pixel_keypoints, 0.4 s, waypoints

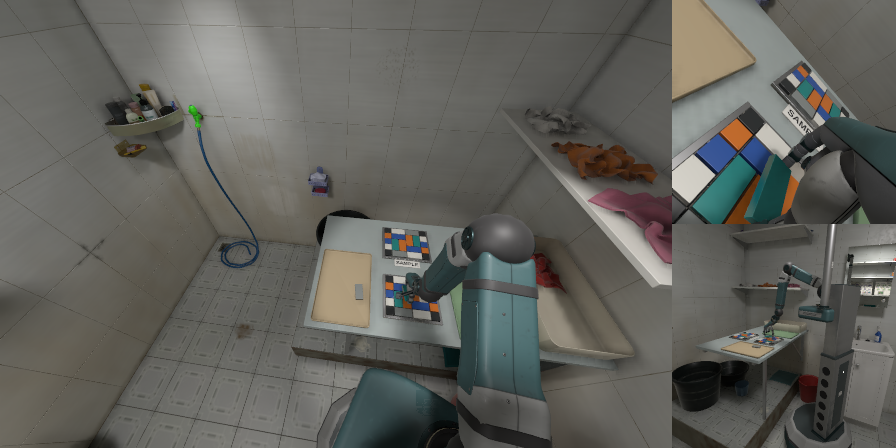R 296 279 916, 5 74 67, 12 -67 73, 44, tips 15 7 124, 15 87 125, 7 45 65. Base. Camera 1790, 0 -67 -74

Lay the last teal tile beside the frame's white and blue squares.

R593571527587606528586590515t500506500i500494500m500500500 B500500500
